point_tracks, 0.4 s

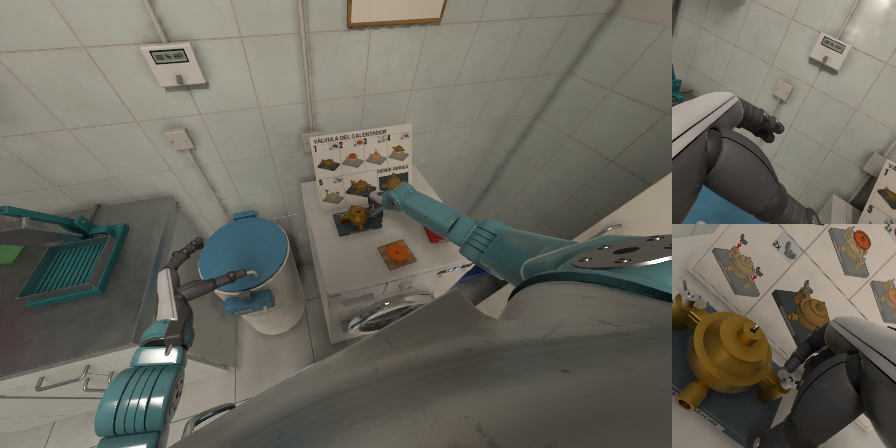R 148 -42 869, -2 59 81, -26 -78 56, 42, tips 15 6 122, 15 84 119, 6 43 74. L -234 68 444, 45 -45 77, 85 48 -23, 96, tips 15 12 123, 21 -106 124, 4 -106 125. Base. Camera 725, 0 -62 -78
0: (378.3, 190.5, 0.772)
1: (375.9, 218.5, 0.852)
2: (370.2, 206.3, 0.887)
3: (0.015, 0.006, 0.122)
4: (0.015, 0.084, 0.119)
5: (0.006, 0.043, 0.074)
10: (151.2, 300.7, 0.351)
11: (239.1, 272.9, 0.431)
12: (196.3, 243.0, 0.457)
13: (0.015, 0.012, 0.123)
14: (0.021, -0.106, 0.124)
15: (0.004, -0.106, 0.125)
base: (0.000, 0.000, 0.000)

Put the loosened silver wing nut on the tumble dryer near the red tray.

0: (377.5, 186.8, 0.796)
1: (374.5, 212.3, 0.881)
2: (370.9, 204.9, 0.904)
3: (0.016, 0.022, 0.107)
4: (0.017, 0.072, 0.107)
10: (151.2, 300.6, 0.352)
11: (239.1, 272.9, 0.431)
12: (196.3, 243.0, 0.457)
